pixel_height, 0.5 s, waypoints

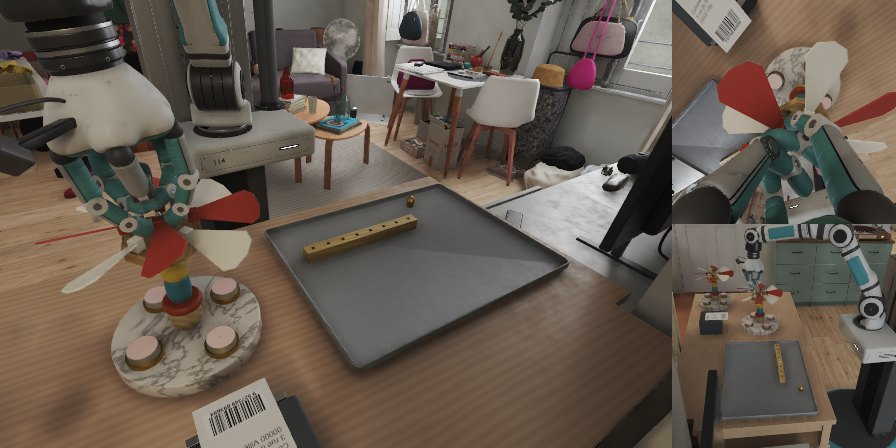R -182 208 315, 11 99 4, -44 1 90, 25, tips 0 29 98, 12 -3 148, 5 -15 115, -4 -17 113, -11 -3 146. Base. Camera 431, 2 56 83, 100 -3 0

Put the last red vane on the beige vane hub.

R155222215501503499506t500499502i491501495m483498480r517499482l508501496 B500500500
